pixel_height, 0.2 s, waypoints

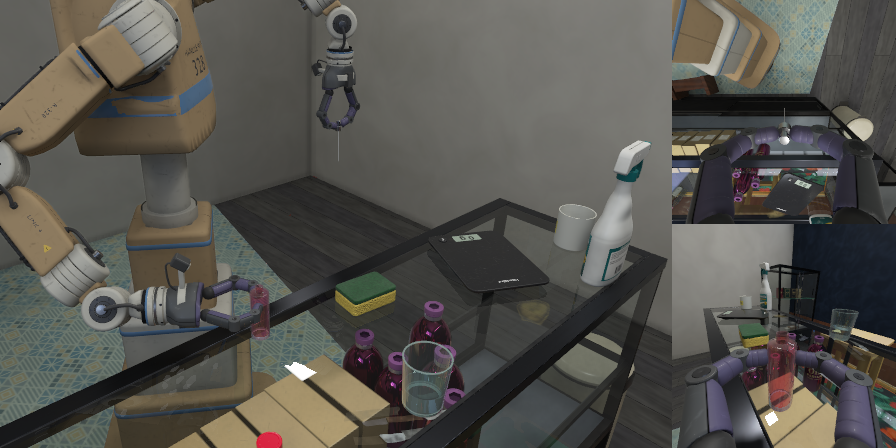R -104 517 754, 99 2 14, 14 0 -99, 23, tips 0 -22 130, 0 17 130. L 13 393 1283, 0 100 0, 71 0 70, 10, tips 0 14 130, 0 -13 131. Camera 585, 1 45 89, 100 -2 0

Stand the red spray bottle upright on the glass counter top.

R263302066500500500485t500519489i500471479 L337128192500500500490t500492495i500514491
